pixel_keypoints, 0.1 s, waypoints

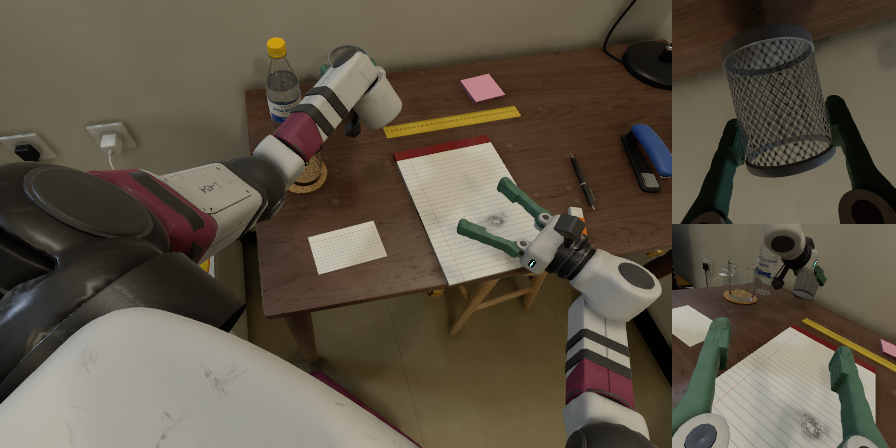R 242 -28 598, -70 -56 45, 71 -61 35, 100. L 26 -311 750, -18 -57 80, -98 17 -10, 80. Camera 604, 0 -50 -87

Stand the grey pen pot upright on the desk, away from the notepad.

R719537500626506501668440499 L523307529489289530530281528
